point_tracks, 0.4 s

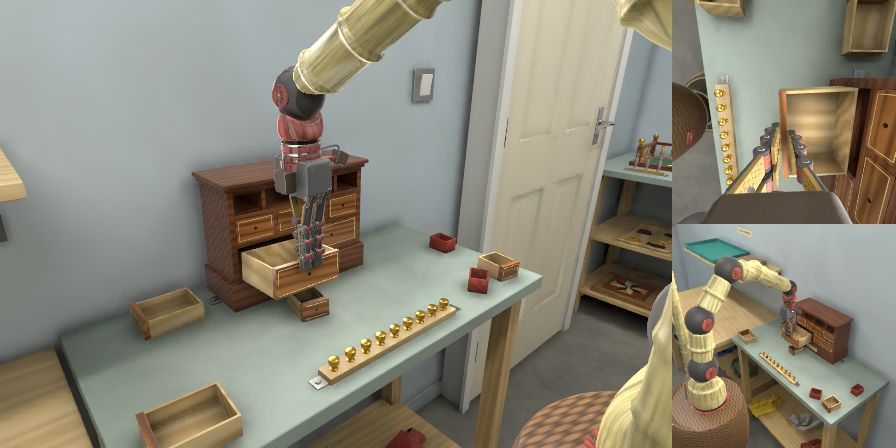R -51 57 783, 2 93 37, -68 -26 69, 10. Base. Camera 462, 0 -94 -35
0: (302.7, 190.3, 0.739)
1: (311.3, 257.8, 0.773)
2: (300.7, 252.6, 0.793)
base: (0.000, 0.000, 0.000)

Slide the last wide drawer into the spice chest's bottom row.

0: (298.3, 190.0, 0.736)
1: (306.6, 255.8, 0.777)
2: (299.8, 252.1, 0.791)
